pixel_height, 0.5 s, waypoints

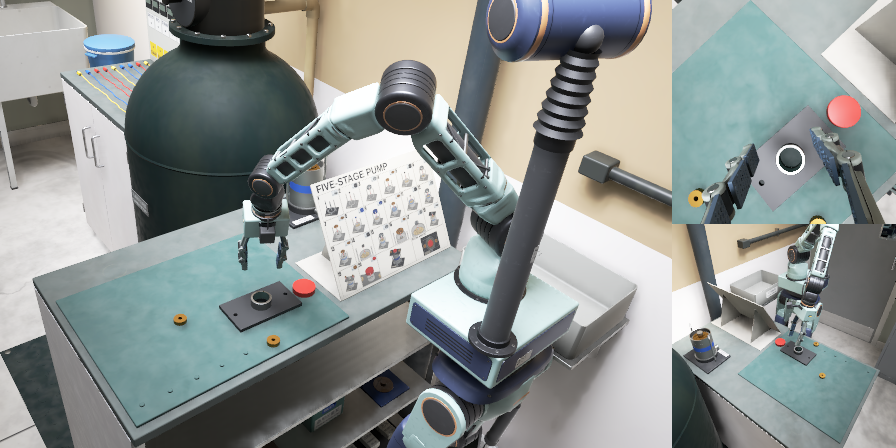R -104 843 1113, -6 96 28, 98 1 20, 68. Base. Camera 974, 5 55 84, 100 -8 0

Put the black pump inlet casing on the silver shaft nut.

R260280093501497500500 B500500500
